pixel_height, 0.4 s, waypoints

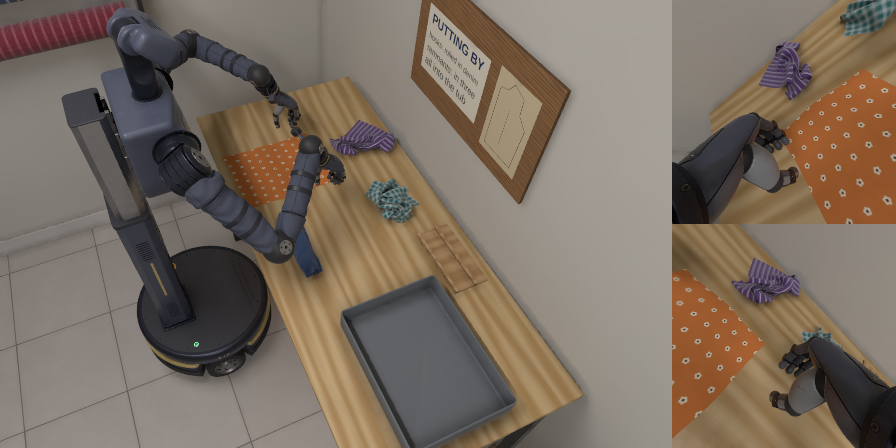R -24 1316 1200, -19 98 -5, 78 18 59, 36, tips 15 21 124, 21 73 125, 4 72 125, -12 73 121, -28 75 109. L -170 1317 1468, -15 98 -13, -92 -18 -34, 36, tips 15 -21 124, 21 -72 125, 4 -72 126, -12 -73 122, -27 -74 109. Base. Camera 1414, 1 79 61, 100 -1 0

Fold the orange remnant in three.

R325174095507449495501t500500500i500499500m500500500r500500500l500500500 L288122094499555491501t500500500i500500500m500500500r500500500l500500500 B500500500
